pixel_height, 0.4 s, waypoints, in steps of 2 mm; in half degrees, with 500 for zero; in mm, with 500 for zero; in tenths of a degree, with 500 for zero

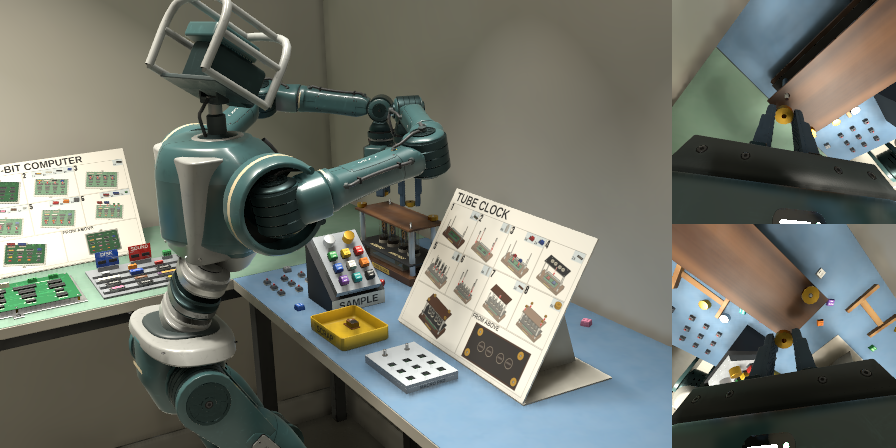R 142 515 1898, -1 100 -1, 99 0 -16, 23. L 90 541 2105, -1 100 0, -46 0 -89, 23. Base. Camera 1512, -2 28 96, 100 5 0

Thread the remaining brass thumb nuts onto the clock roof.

R410211485501500500491 L382190485500499500490 B500500500
